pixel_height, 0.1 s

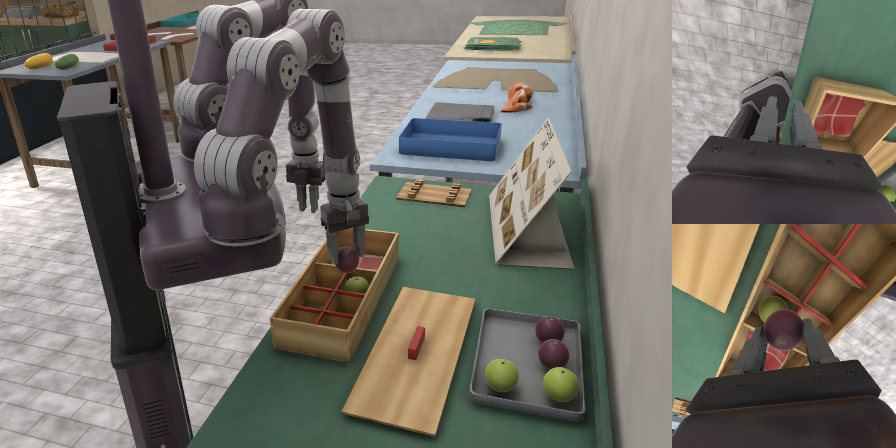R -5 668 1157, 1 100 0, -92 1 -39, 51. L -101 669 1415, -1 100 0, 95 0 -32, 22. Base. Camera 809, -2 46 89, 100 4 0

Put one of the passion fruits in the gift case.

R328248140501495501498 L308205140 B500500500
